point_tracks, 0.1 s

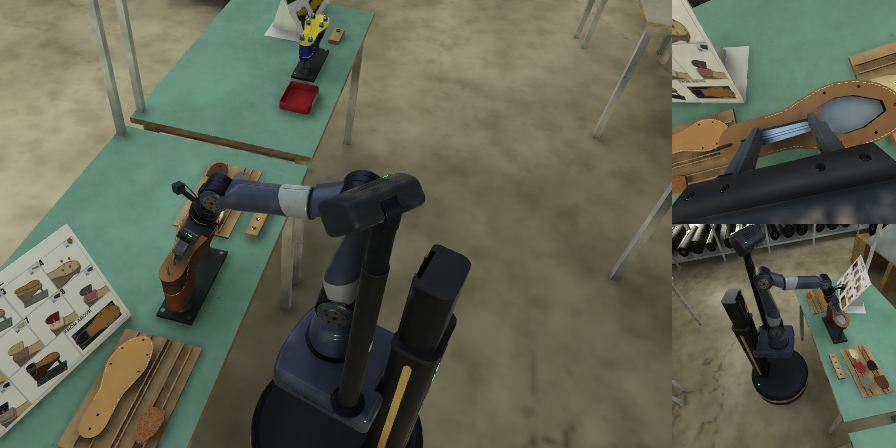R -388 41 1463, -53 50 68, 24 -68 69, 63. Base. Camera 1318, 8 -69 -72
0: (199.6, 215.2, 1.380)
1: (175.1, 251.1, 1.434)
2: (189.1, 228.0, 1.491)
base: (0.000, 0.000, 0.000)

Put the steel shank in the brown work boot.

0: (199.5, 215.7, 1.382)
1: (175.1, 251.1, 1.436)
2: (188.7, 228.7, 1.492)
